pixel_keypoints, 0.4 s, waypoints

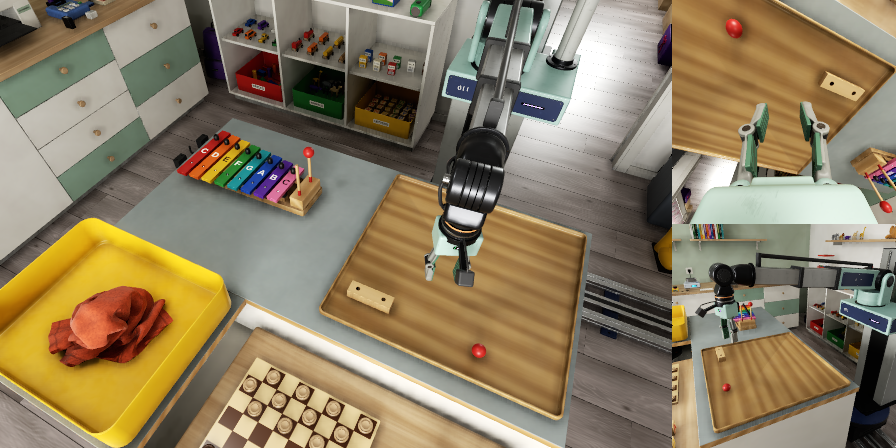R 205 91 788, 0 65 76, -100 -3 2, 41. Camera 812, 0 -65 -76

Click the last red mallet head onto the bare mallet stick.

R667620492663664496632670489
